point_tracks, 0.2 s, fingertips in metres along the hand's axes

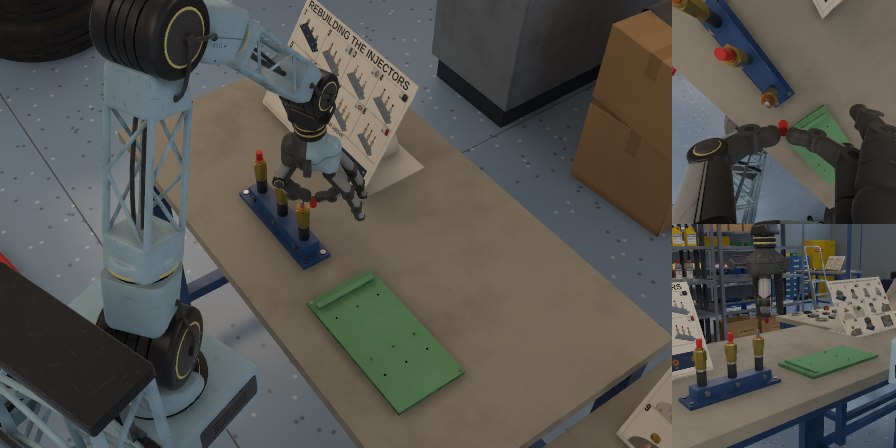R -45 -51 1722, 1 68 74, 99 7 -8, 6, tips 0 -17 158, 30 94 176, 0 13 161, -30 95 176. Camera 1434, 0 -67 -74
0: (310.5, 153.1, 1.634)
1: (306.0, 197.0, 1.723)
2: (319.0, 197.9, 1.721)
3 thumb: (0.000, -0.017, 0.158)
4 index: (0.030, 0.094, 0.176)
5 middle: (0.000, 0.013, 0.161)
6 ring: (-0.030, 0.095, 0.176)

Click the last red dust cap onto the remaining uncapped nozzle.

0: (301.2, 143.6, 1.647)
1: (298.2, 187.7, 1.736)
2: (308.1, 188.5, 1.735)
3 thumb: (0.000, -0.010, 0.154)
4 index: (0.030, 0.095, 0.176)
5 middle: (0.000, 0.002, 0.155)
